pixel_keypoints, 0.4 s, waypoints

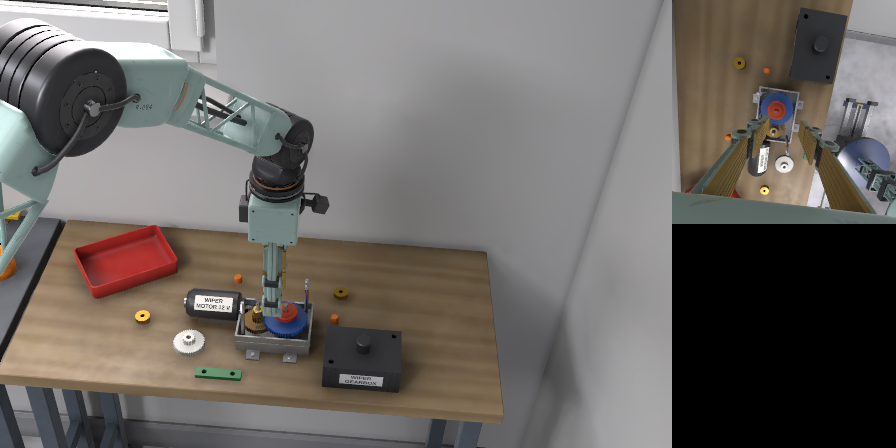R -111 122 1540, -6 77 64, -5 64 -77, 60. Camera 1237, 5 -76 -65

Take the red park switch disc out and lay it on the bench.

R450544528451591527447637528
